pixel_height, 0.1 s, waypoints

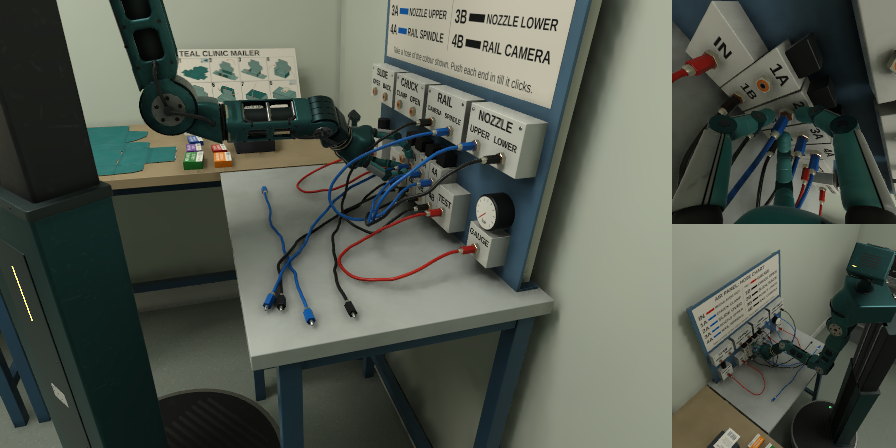R 151 332 945, 89 41 20, 39 -45 -80, 28, tips 0 -22 153, 21 12 154, -19 11 153. Base. Camera 444, 1 46 89, 100 -2 0

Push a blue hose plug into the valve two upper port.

R399164109504496483498t500499500i497499499m500500500 B500500500
